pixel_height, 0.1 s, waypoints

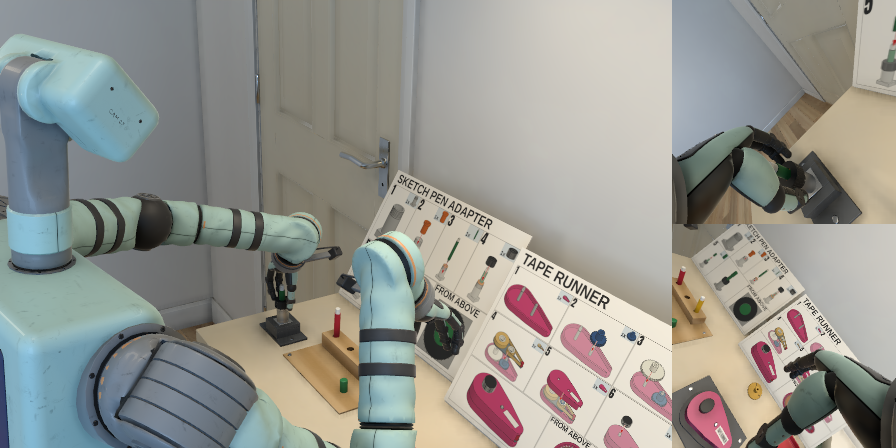R 131 627 1020, 0 100 0, 75 0 66, 81, tips 13 -10 103, 18 89 104, 3 90 105. L -102 777 1481, 1 100 0, 51 0 -86, 41, tips 13 -13 104, 20 -66 105, 5 -66 106. Camera 851, 0 38 92, 100 0 0

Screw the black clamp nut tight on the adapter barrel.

R425356225500500500500t500500500 L282299073500491501490t500496500i500503500m500503500
